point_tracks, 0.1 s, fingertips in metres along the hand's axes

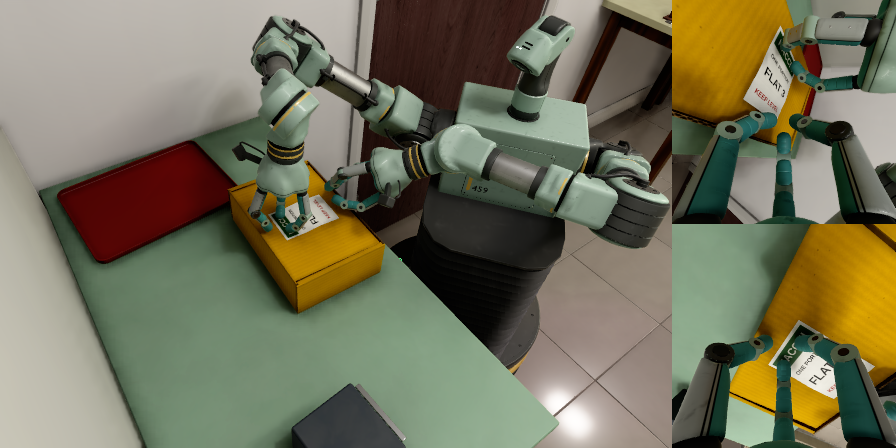R -104 -6 917, -14 72 68, 83 -29 47, 29, tips 0 -23 147, 19 12 146, -19 11 147. L 0 -67 949, -87 25 42, -48 -29 -83, 17, tips 0 16 147, 15 -9 147, -14 -8 146. Base. Camera 768, 4 -69 -73
0: (282.9, 168.0, 0.836)
1: (266.8, 223.5, 0.905)
2: (290.3, 215.9, 0.929)
3 thumb: (0.000, -0.023, 0.147)
4 index: (0.019, 0.012, 0.146)
5 middle: (-0.019, 0.011, 0.147)
10: (392.6, 169.1, 0.898)
11: (330.2, 184.5, 0.933)
12: (339.6, 191.2, 0.964)
13 thumb: (0.000, 0.016, 0.147)
14 index: (0.015, -0.009, 0.147)
15 middle: (-0.014, -0.008, 0.146)
base: (0.000, 0.000, 0.000)

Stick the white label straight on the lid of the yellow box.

0: (282.4, 170.9, 0.840)
1: (264.8, 226.3, 0.909)
2: (291.5, 217.6, 0.935)
4 index: (0.021, 0.014, 0.148)
5 middle: (-0.023, 0.017, 0.149)
10: (375.8, 171.0, 0.885)
11: (315.9, 187.5, 0.931)
12: (326.8, 192.7, 0.960)
13 thumb: (0.000, 0.015, 0.147)
14 index: (0.014, -0.009, 0.146)
